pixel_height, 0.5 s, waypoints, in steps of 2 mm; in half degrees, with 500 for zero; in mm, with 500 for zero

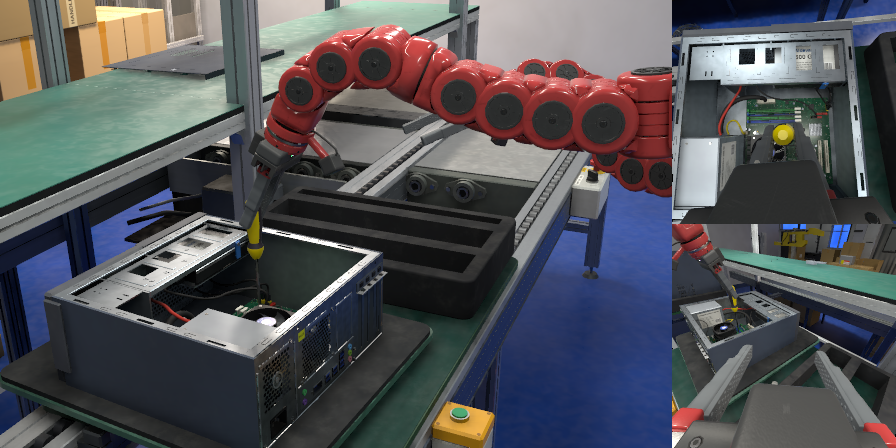R 144 391 1376, -91 32 -28, -28 4 96, 80. L -131 437 1094, -39 90 19, 43 0 90, 23. Camera 1518, -1 38 92, 100 1 0

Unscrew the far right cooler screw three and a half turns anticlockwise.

R417132563 L258221537503424504477
